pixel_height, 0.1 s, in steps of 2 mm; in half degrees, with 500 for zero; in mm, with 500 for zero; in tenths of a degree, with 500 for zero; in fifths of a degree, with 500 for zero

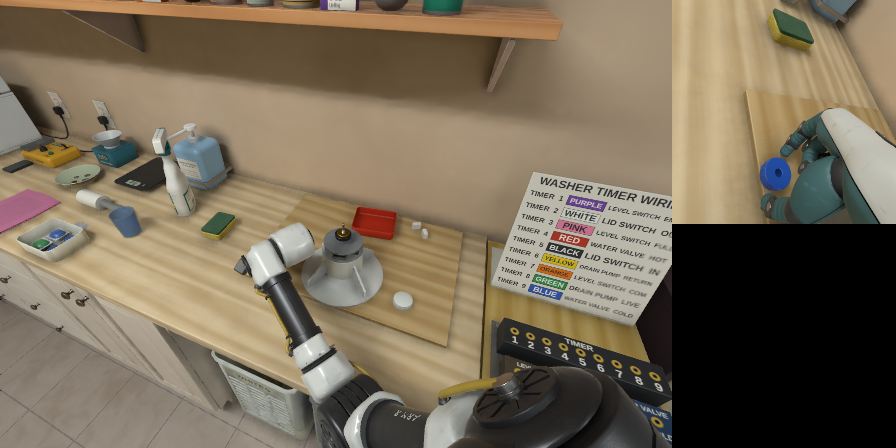R -148 607 508, 0 100 0, -51 0 86, 28, tips 15 17 124, 16 77 125, 7 43 68, -10 42 60, -22 41 54. Base. Head -35 40. Camera 1537, 0 65 76, 100 0 0

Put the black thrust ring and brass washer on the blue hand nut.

R277274467500500500504t500497500i500502500m500500505r500498504l500499504 B500500500
